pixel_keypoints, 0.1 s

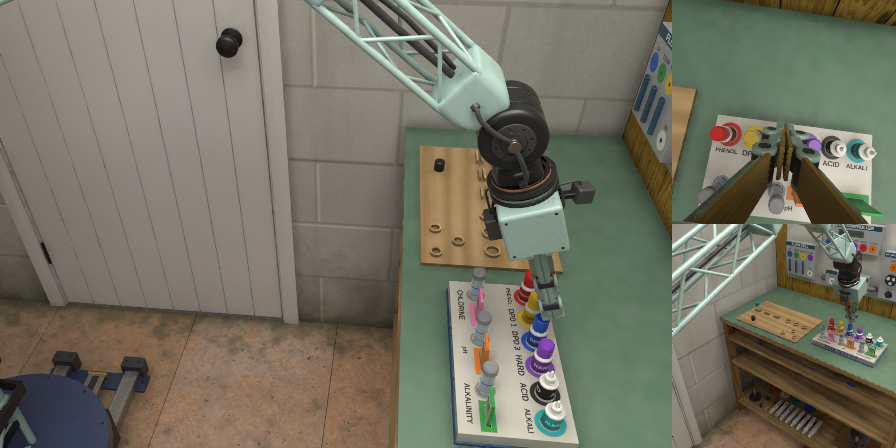R 334 128 947, 35 74 57, -10 64 -76, 0. Camera 821, 0 -77 -64

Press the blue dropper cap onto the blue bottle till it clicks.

R700539500711614500713628500
